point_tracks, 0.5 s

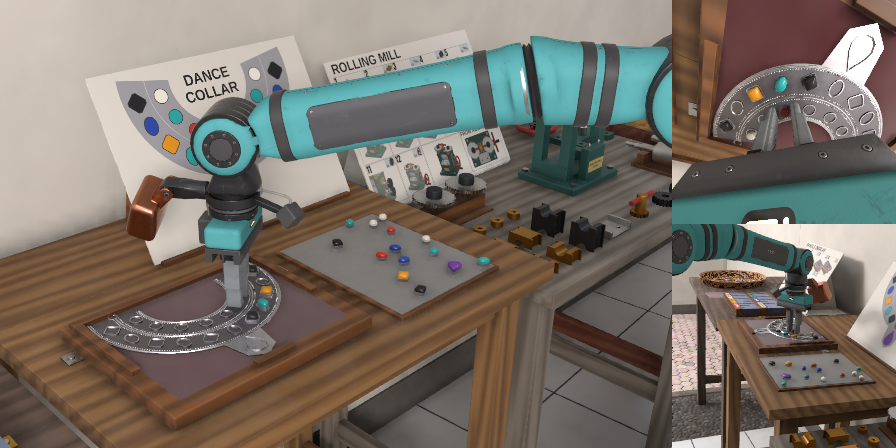R -133 93 1185, -1 90 43, -18 42 -89, 19. Camera 1450, 1 -90 -43
0: (232.9, 211.2, 1.133)
1: (240.8, 284.5, 1.202)
2: (232.6, 298.7, 1.167)

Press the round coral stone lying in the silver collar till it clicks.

0: (232.6, 201.3, 1.126)
1: (240.6, 275.5, 1.195)
2: (232.3, 289.6, 1.161)
